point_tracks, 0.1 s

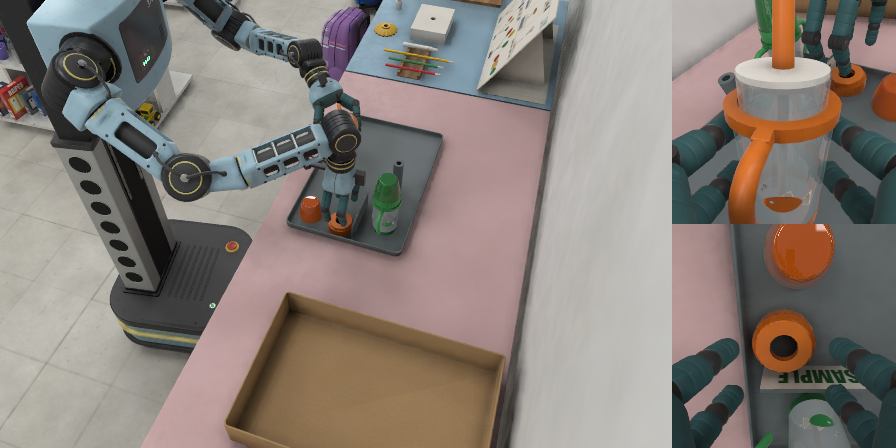R 12 -39 1310, 1 63 77, 34 -73 60, 58, tips 19 -37 131, 19 37 131, -19 38 131, -19 -37 131. L 20 -223 1401, 44 89 -15, -90 44 -2, 51, tips 19 33 131, 19 -35 131, -19 -33 131, -19 32 131. Base. Camera 1060, -1 -64 -77
0: (340.0, 167.8, 1.217)
1: (334.3, 218.4, 1.286)
2: (345.9, 193.5, 1.333)
3: (0.019, -0.037, 0.131)
4: (0.019, 0.037, 0.131)
5: (-0.019, 0.038, 0.131)
6: (-0.019, -0.037, 0.131)
10: (321.6, 87.2, 1.419)
11: (330.0, 136.3, 1.400)
12: (356.6, 123.4, 1.402)
13: (0.019, 0.033, 0.131)
14: (0.019, -0.035, 0.131)
15: (-0.019, -0.033, 0.131)
16: (-0.019, 0.032, 0.131)
base: (0.000, 0.000, 0.000)

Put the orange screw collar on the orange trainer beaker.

0: (340.1, 170.5, 1.224)
1: (335.0, 219.6, 1.296)
2: (345.5, 196.8, 1.338)
3: (0.019, -0.035, 0.131)
4: (0.019, 0.034, 0.131)
5: (-0.019, 0.035, 0.131)
6: (-0.019, -0.034, 0.131)
10: (321.6, 87.1, 1.419)
11: (332.7, 134.9, 1.400)
12: (353.8, 124.6, 1.402)
13: (0.019, 0.003, 0.122)
14: (0.019, 0.012, 0.110)
15: (-0.019, 0.012, 0.109)
16: (-0.019, -0.012, 0.111)
